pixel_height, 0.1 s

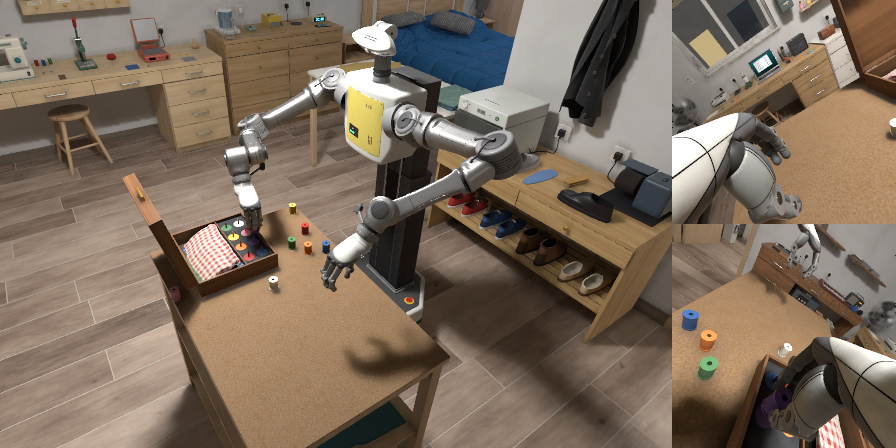R -263 928 1260, 1 100 0, 40 0 -92, 23, tips 15 28 134, 25 67 136, 7 68 135, -11 61 132. L 25 862 917, -11 99 0, 78 9 62, 50, tips 13 -18 134, 25 -83 136, 7 -83 135, -11 -84 131. Base. Camera 1054, 1 59 81, 100 -2 0

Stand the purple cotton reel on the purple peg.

R252225119500499501485t500515496i499491497m500495499r500500500 L337277193500500500501t500500500i501500500m500499500
